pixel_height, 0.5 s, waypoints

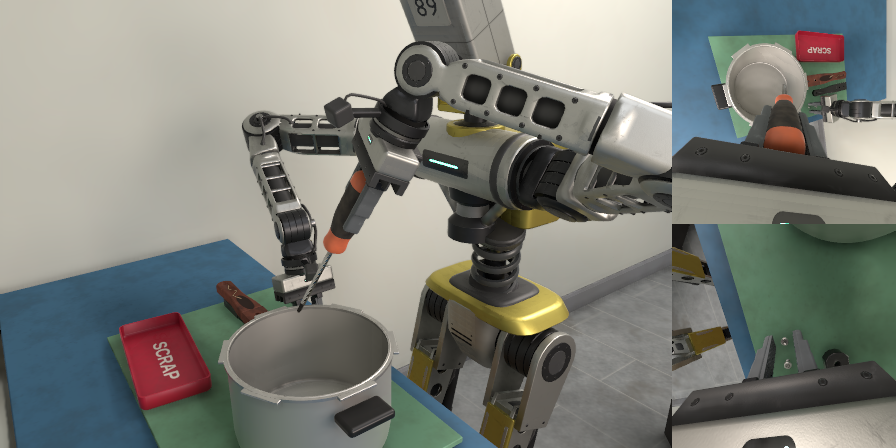R -66 575 947, 14 97 -22, -84 0 -54, 26. L 11 242 686, -44 88 18, -15 -27 95, 35. Base. Camera 611, -1 35 94, 100 3 0

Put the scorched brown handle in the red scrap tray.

R285287157497500498500 L350212370500500500490 B500500500
